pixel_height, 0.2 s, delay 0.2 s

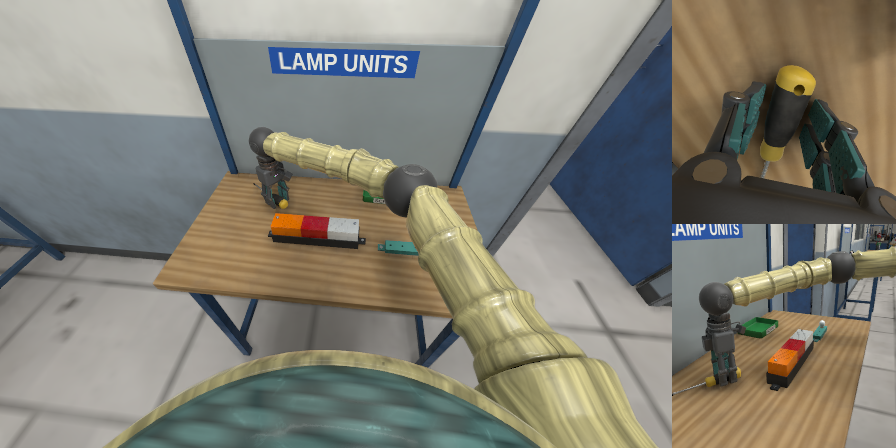R -222 631 719, 1 100 1, -69 1 -73, 50. Camera 657, 0 73 68, 100 0 0

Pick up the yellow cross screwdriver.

R276198023500500500480
